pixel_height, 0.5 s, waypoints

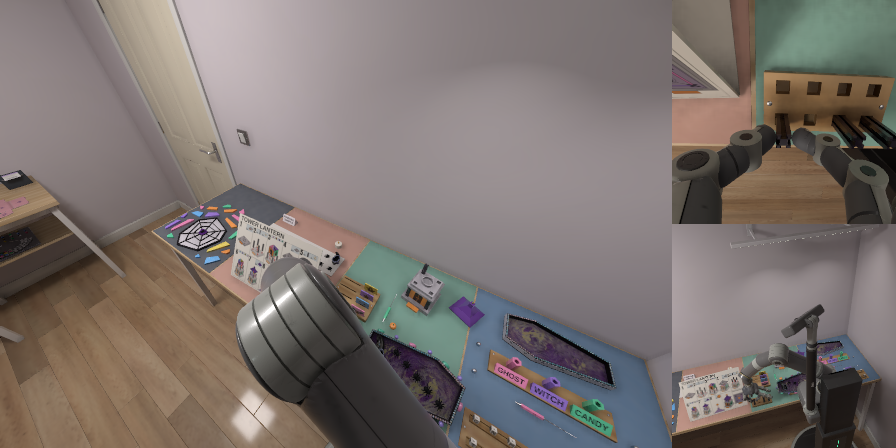R -91 797 360, 4 100 -3, 84 -5 -55, 15, tips 0 -20 176, 30 124 157, 0 18 178, -30 125 157. Base. Head 33 42. Camera 868, 0 66 75, 100 0 0

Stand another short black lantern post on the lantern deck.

R309323070500500500485t500510497i500494505m500485495r500495504 B500500500
